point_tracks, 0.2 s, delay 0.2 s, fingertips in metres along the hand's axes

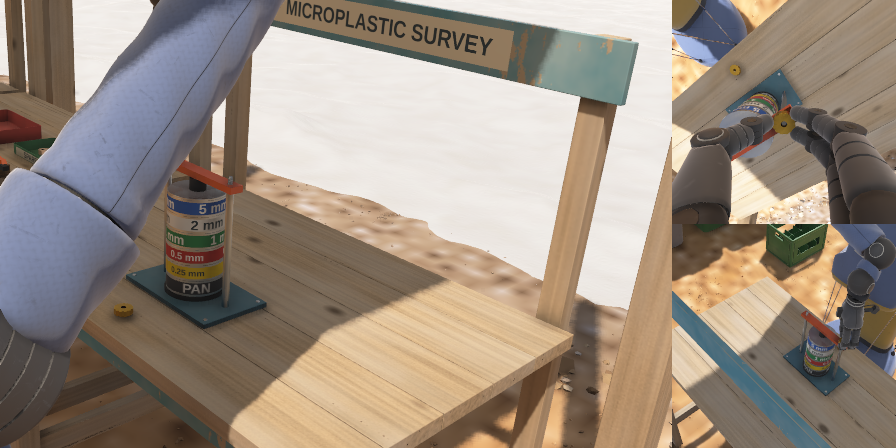R -299 -143 1393, -9 93 35, -13 -36 92, 21, tips 0 -25 176, 15 17 178, -15 20 178. Base. Camera 652, 9 -93 -36
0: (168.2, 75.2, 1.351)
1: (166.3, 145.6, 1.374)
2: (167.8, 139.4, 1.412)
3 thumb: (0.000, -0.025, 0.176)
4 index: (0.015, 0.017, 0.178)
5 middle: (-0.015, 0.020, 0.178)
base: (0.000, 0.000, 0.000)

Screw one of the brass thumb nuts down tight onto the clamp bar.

0: (170.5, 73.4, 1.351)
1: (177.1, 144.2, 1.377)
2: (161.9, 137.1, 1.411)
3 thumb: (0.000, -0.031, 0.176)
4 index: (0.015, 0.023, 0.177)
5 middle: (-0.015, 0.025, 0.178)
